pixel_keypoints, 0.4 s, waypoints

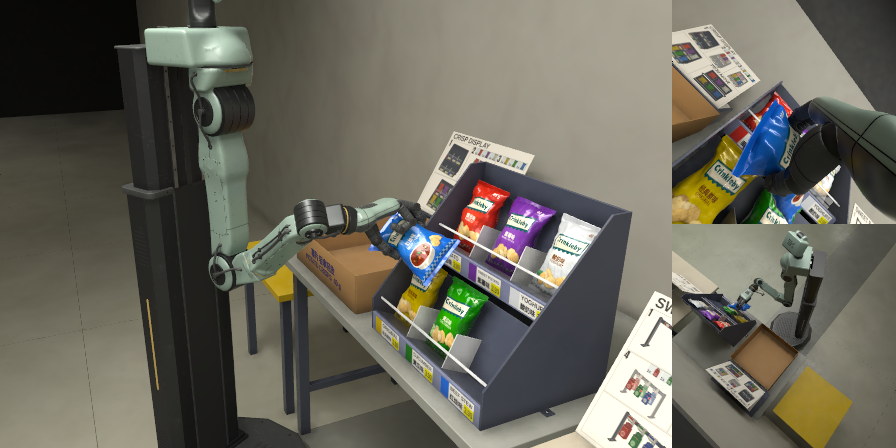R 168 36 1472, 68 63 38, 61 -77 19, 71, tips 20 11 149, 31 101 150, 9 102 150, -13 49 78. Base. Camera 1562, -1 -94 -33

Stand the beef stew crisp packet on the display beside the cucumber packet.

R557491437574559455605529424t499502500i500498500m500499500r500500500 B500500500
